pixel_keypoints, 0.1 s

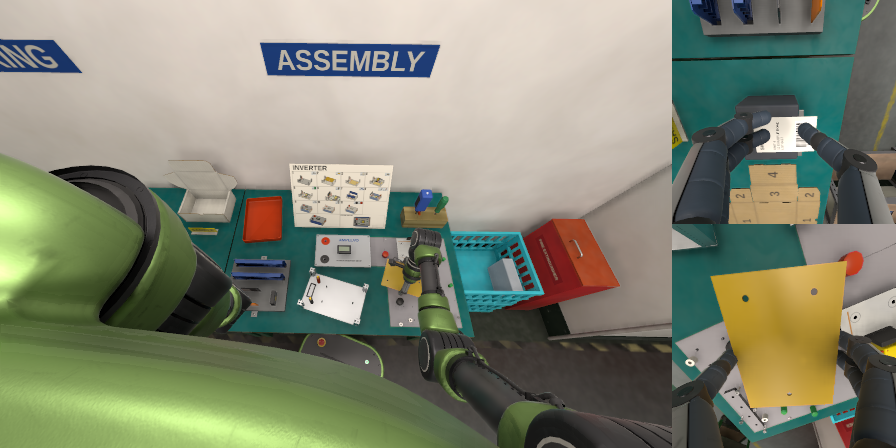R 265 209 955, 2 42 91, 32 -86 40, 104, tips 0 -60 146, 12 61 147, -12 61 147. L -558 204 877, 0 49 87, -14 87 -48, 29, tips 0 24 145, 12 -22 146, -12 -22 146. Base. Camera 1015, 0 -49 -87

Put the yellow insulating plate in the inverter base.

R558565475548595487555554475t500516502i500485502m500485502 L322567500339596497347572503t500500500i500500500m500500500 B500500500
